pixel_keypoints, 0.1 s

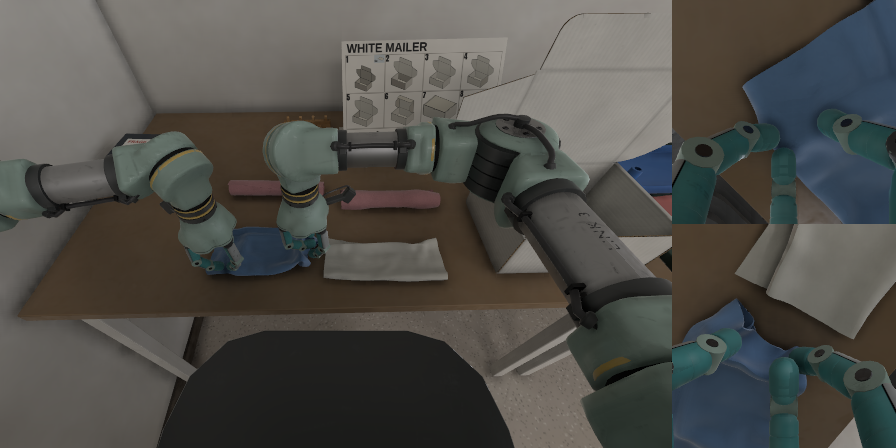R -58 50 596, 0 64 77, -8 76 -64, 27, tips 0 -41 147, 11 6 147, 9 -5 129. L -219 74 583, 0 64 77, 0 -77 64, 23, tips 0 35 146, 10 -6 147, -11 -6 147. Base. Head 0 50. Camera 533, 0 -64 -77

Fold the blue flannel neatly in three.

R466475500472523497469547503t500500500i499499499m500500500 L370497505392543501388566508t500501500i500501500m501501499 B500500500
